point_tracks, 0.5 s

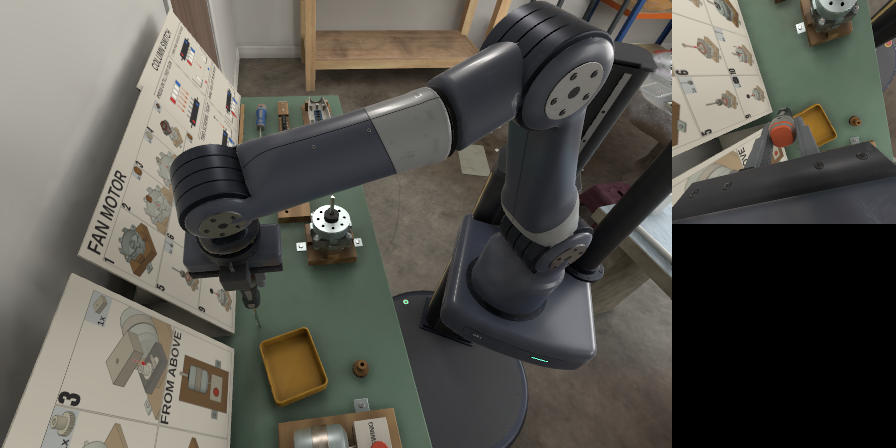R -131 80 539, -8 49 87, 99 -7 13, 31. Base. Camera 652, 5 -66 -75
0: (231.6, 241.1, 0.435)
1: (226.7, 279.9, 0.536)
2: (263.0, 276.7, 0.543)
base: (0.000, 0.000, 0.000)

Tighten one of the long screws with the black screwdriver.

0: (232.7, 221.3, 0.453)
1: (227.6, 277.6, 0.540)
2: (263.1, 274.4, 0.546)
